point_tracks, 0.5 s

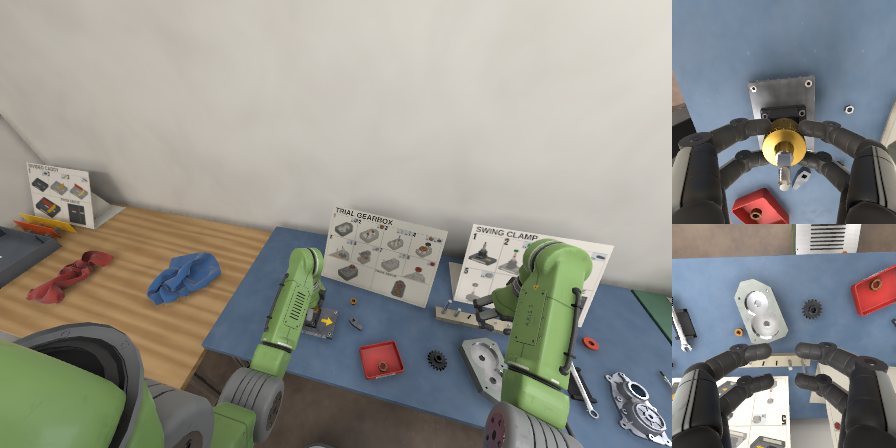R 408 258 615, 0 74 67, -97 -16 18, 22, tips 18 -19 131, 18 19 130, -18 19 130, -18 -19 131. L -80 289 806, 0 74 67, 35 -63 69, 25, tips 18 21 130, 18 -20 130, -18 -20 130, -18 20 130. Base. Camera 835, 0 -74 -67
0: (518.0, 299.0, 0.534)
1: (502.9, 325.6, 0.611)
2: (485.1, 321.7, 0.619)
3: (0.018, -0.019, 0.131)
4: (0.018, 0.019, 0.130)
5: (-0.018, 0.019, 0.130)
6: (-0.018, -0.019, 0.131)
10: (308.7, 289.3, 0.725)
11: (314.1, 303.1, 0.822)
12: (308.5, 314.9, 0.791)
13: (0.018, 0.021, 0.130)
14: (0.018, -0.020, 0.130)
15: (-0.018, -0.020, 0.130)
16: (-0.018, 0.020, 0.130)
base: (0.000, 0.000, 0.000)

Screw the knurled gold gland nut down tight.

0: (517.9, 299.0, 0.534)
1: (502.9, 325.6, 0.611)
2: (485.0, 321.7, 0.619)
3: (0.018, -0.020, 0.131)
6: (-0.018, -0.019, 0.130)
10: (308.5, 289.3, 0.725)
11: (315.7, 309.0, 0.806)
12: (306.7, 309.0, 0.806)
13: (0.018, 0.015, 0.127)
14: (0.018, -0.008, 0.125)
15: (-0.018, -0.008, 0.125)
16: (-0.018, 0.007, 0.124)
